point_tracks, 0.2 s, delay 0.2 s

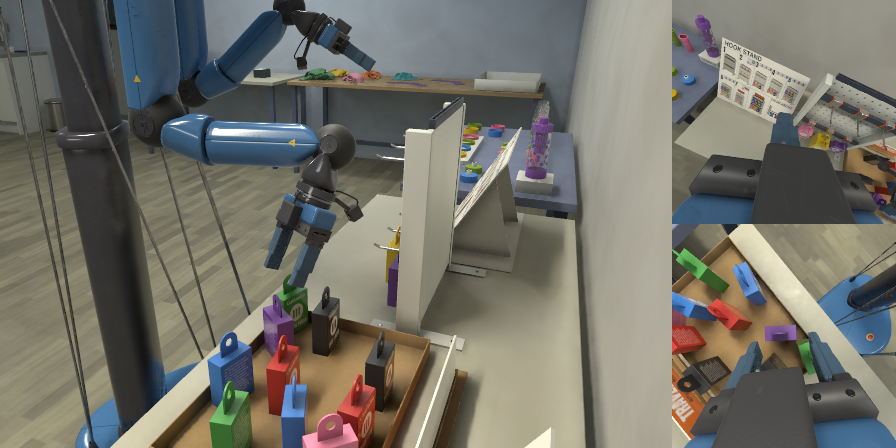R -86 79 860, -37 92 10, -61 -32 72, 68. L 76 -376 1190, 83 56 7, -13 31 -94, 0. Base. Camera 1301, 0 -93 -38
0: (310.1, 204.0, 0.848)
1: (298.8, 279.9, 0.828)
2: (270.8, 259.8, 0.892)
10: (325.2, 33.1, 1.181)
11: (367.3, 63.0, 1.180)
12: (367.8, 62.9, 1.199)
base: (0.000, 0.000, 0.000)

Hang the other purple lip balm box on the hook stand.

0: (307.3, 213.2, 0.832)
1: (285.7, 288.8, 0.810)
2: (266.8, 266.6, 0.882)
10: (325.1, 33.1, 1.181)
11: (367.3, 63.0, 1.180)
12: (367.8, 62.8, 1.199)
